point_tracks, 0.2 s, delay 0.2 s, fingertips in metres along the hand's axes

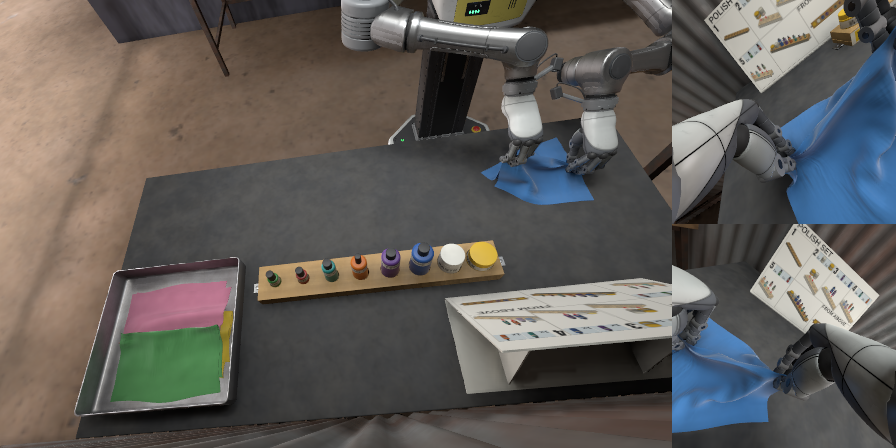R 431 -164 791, 13 51 85, 7 85 -52, 0, tips 17 42 134, 25 56 135, 6 59 136, -11 51 132. L 605 -142 837, 13 52 85, -7 -85 53, 0, tips 16 -34 134, 24 -48 134, 8 -52 136, -11 -51 132. Base. Camera 759, -12 -49 -86
0: (533.1, 116.0, 0.689)
1: (512.2, 152.0, 0.796)
2: (515.2, 158.2, 0.786)
3 thumb: (0.017, 0.042, 0.134)
4 index: (0.025, 0.056, 0.135)
5 middle: (0.006, 0.059, 0.136)
6 ring: (-0.011, 0.051, 0.132)
10: (598.5, 131.9, 0.735)
11: (570.7, 164.3, 0.842)
12: (574.3, 170.3, 0.832)
13 thumb: (0.016, -0.034, 0.134)
14 index: (0.024, -0.048, 0.134)
15 middle: (0.008, -0.052, 0.136)
16 ring: (-0.011, -0.051, 0.132)
base: (0.000, 0.000, 0.000)

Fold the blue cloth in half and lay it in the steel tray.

0: (529.5, 117.3, 0.692)
1: (509.2, 152.9, 0.799)
2: (512.1, 159.1, 0.789)
3 thumb: (0.019, 0.058, 0.128)
4 index: (0.023, 0.048, 0.132)
5 middle: (0.006, 0.053, 0.133)
10: (607.1, 124.0, 0.715)
11: (577.2, 157.9, 0.823)
12: (580.8, 164.0, 0.812)
13 thumb: (0.018, -0.053, 0.128)
14 index: (0.022, -0.042, 0.131)
15 middle: (0.006, -0.046, 0.133)
